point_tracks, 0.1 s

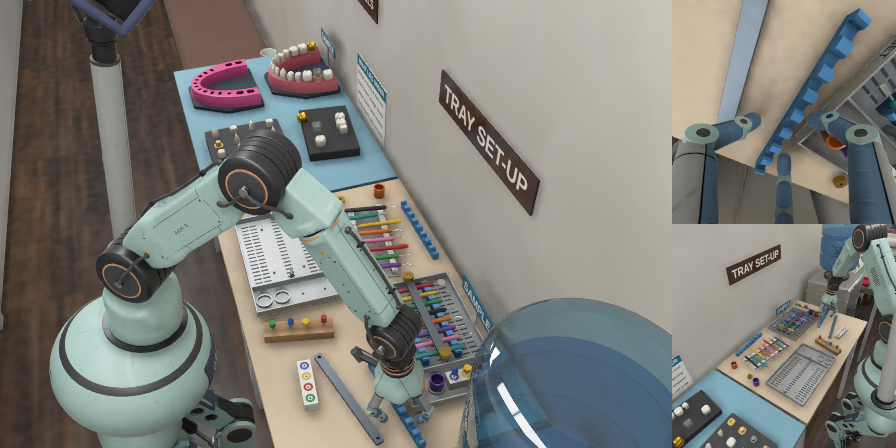R 126 354 1301, 11 70 70, 90 -37 22, 60, tips 0 -38 146, 33 19 147, -33 19 147. Base. Camera 1168, -2 -74 -67
0: (397.3, 372.9, 1.216)
1: (381.8, 415.9, 1.292)
2: (418.5, 397.9, 1.310)
3: (0.000, -0.038, 0.146)
4: (0.033, 0.019, 0.147)
5: (-0.033, 0.019, 0.147)
base: (0.000, 0.000, 0.000)

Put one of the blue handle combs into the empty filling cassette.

0: (397.2, 374.8, 1.220)
1: (382.3, 417.7, 1.296)
2: (419.0, 399.5, 1.313)
4: (0.033, 0.020, 0.147)
5: (-0.033, 0.020, 0.147)
